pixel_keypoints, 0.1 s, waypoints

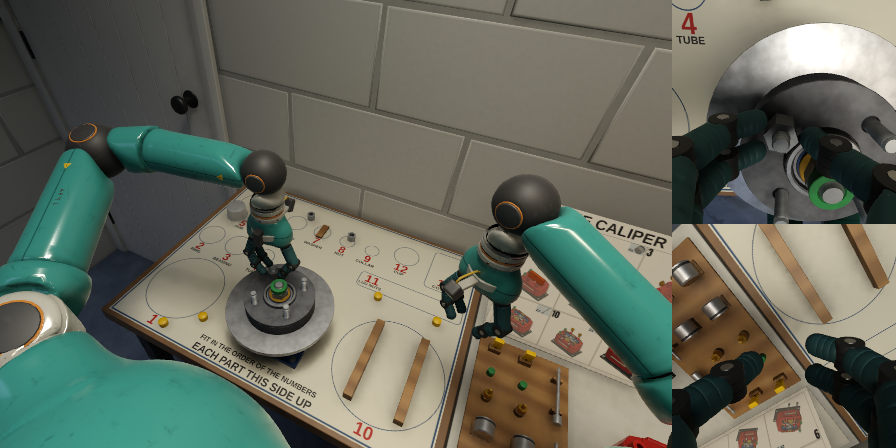R 210 152 589, -5 74 67, -53 -59 61, 28, tips 0 -23 145, 12 22 146, -12 22 146. L -126 90 749, -5 74 67, 89 34 -30, 22, tips 0 20 146, 12 -19 146, -12 -20 146. Base. Camera 710, 5 -74 -67

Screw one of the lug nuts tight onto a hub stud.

R654567500642660498618623503t500501500i500499499m500500500 L433499501449567506427561496t500500500i500500500 B501500500
